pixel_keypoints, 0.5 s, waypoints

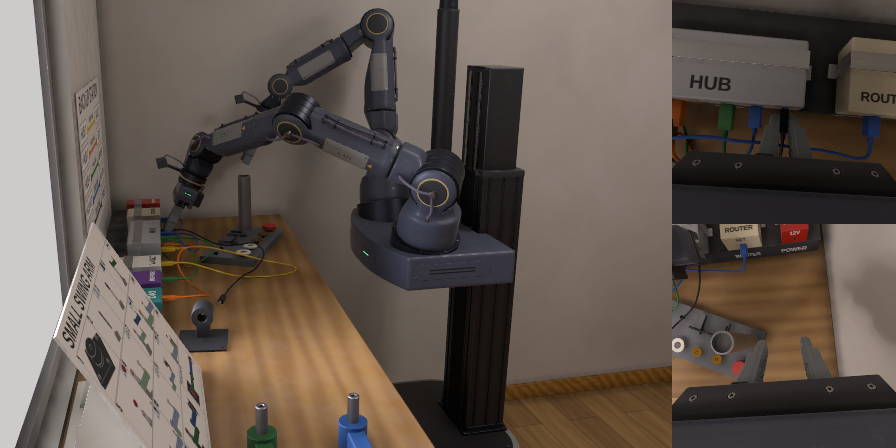R -253 -185 1964, -44 89 14, -22 -26 94, 40. L -425 7 1773, -46 88 12, -24 -25 94, 10. Base. Camera 548, 1 -96 -27

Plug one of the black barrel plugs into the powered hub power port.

R428344500 L353440500333500498333504503 B500500500
